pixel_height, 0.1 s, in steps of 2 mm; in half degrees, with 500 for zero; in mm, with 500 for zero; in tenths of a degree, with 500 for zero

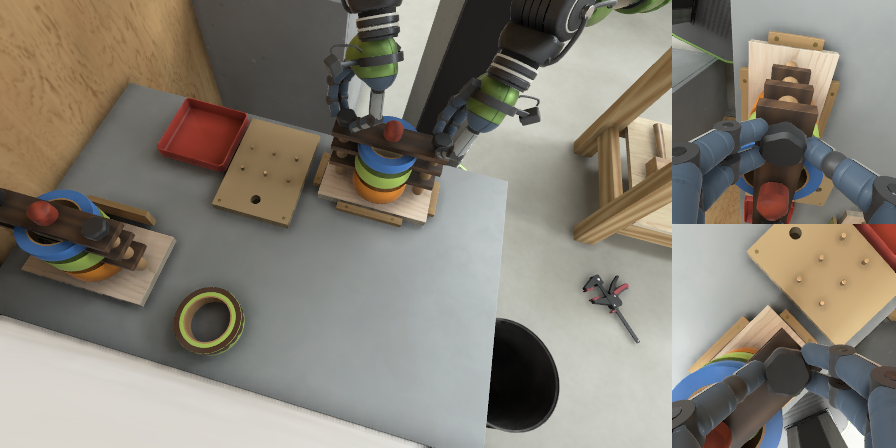R 51 510 444, -24 96 -12, -58 -5 81, 25, tips 0 -21 144, 12 21 146, -12 21 146. L 214 509 399, -25 96 11, -23 5 -97, 25, tips 0 22 144, 12 -20 146, -12 -20 146. Base. Camera 1521, 5 91 42, 100 -6 0

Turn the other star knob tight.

R347116506497550501485t500516494i500489497m500488497 L443140506498549502485t500486495i500512496m500512496 B500500500
